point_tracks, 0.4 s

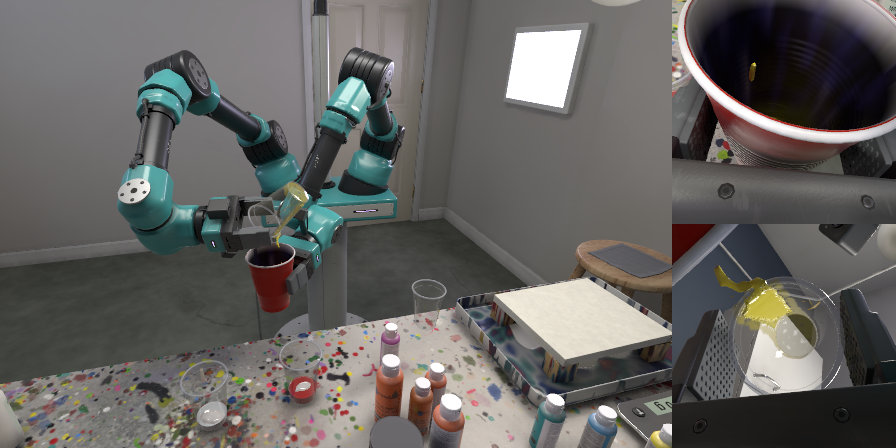R -128 -5 697, 100 -6 1, -5 -72 69, 68. L -122 106 750, -48 52 -71, -87 -19 45, 77. Camera 571, -1 -91 -42
0: (198.8, 224.1, 0.695)
1: (262.8, 238.3, 0.666)
2: (266.5, 203.8, 0.727)
10: (305.6, 242.8, 0.834)
11: (253.8, 270.8, 0.771)
12: (293.4, 283.4, 0.728)

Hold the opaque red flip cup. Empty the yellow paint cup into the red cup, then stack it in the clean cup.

0: (198.4, 226.6, 0.697)
1: (262.2, 238.4, 0.668)
2: (265.4, 205.0, 0.727)
10: (305.6, 242.7, 0.834)
11: (254.0, 270.8, 0.771)
12: (293.1, 283.3, 0.728)
